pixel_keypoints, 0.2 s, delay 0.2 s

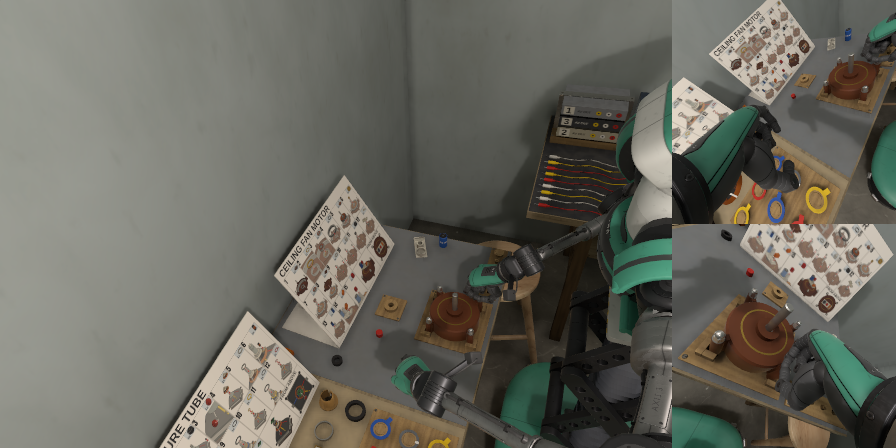R 400 212 1393, 14 71 69, -87 -23 42, 0, tips 18 40 103, 19 51 106, 7 44 66, -10 40 59, -21 40 53. L 194 357 1107, 29 62 73, 52 54 -66, 31, tips 16 -15 107, 16 -78 108, 6 -44 75, -10 -40 66, -22 -39 59. Base. Camera 1235, -13 -71 -70

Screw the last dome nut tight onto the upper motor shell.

R644569504646608508637614498t499492503i497515503m500501505r500499507l500499506 L578704501595753499578723503t500500501i500500501m499500500r500500500l500500500 B500500500
